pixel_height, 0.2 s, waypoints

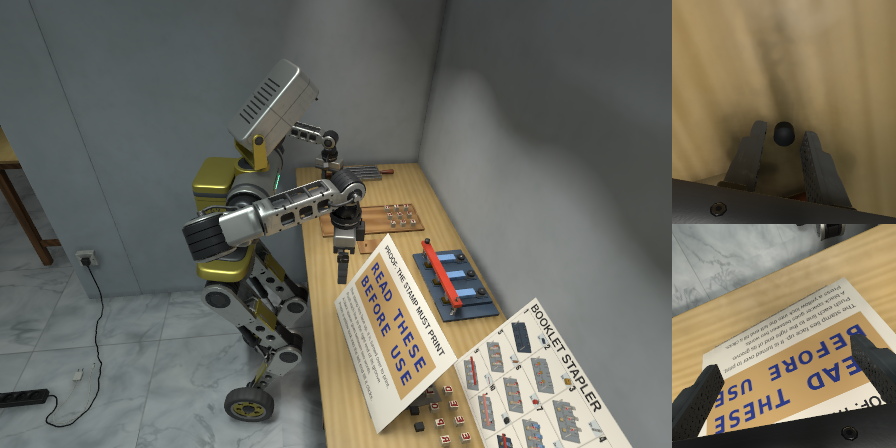R 40 681 710, 0 100 0, 3 0 100, 110. L 3 987 1520, 0 100 0, -93 0 38, 31. Base. Camera 1009, 2 63 78, 100 -4 0

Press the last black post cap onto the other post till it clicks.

R342260328 L328183016500500500500 B500500500
